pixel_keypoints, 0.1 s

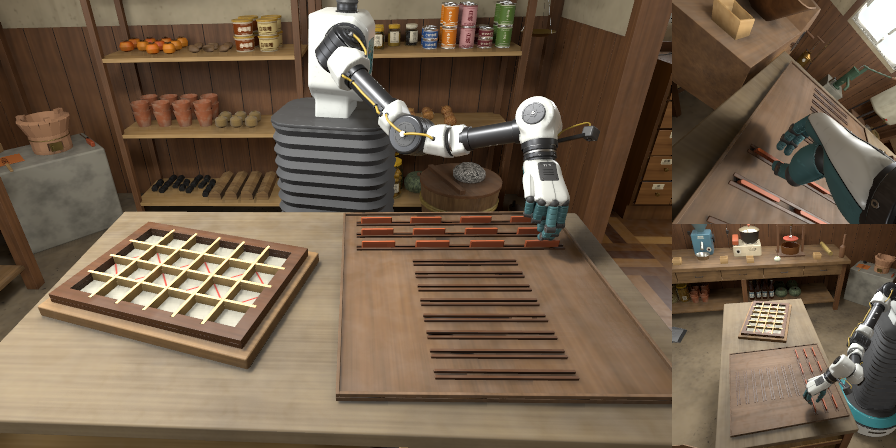R 415 12 922, 2 87 50, -3 50 -86, 16, tips 15 32 125, 21 63 125, 4 62 125, -9 38 59, -21 38 55. Base. Camera 531, -3 -87 -50

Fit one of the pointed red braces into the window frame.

R718439512702512514709528509t500500500i500500500m500500500r500500500l501500500 B500500500
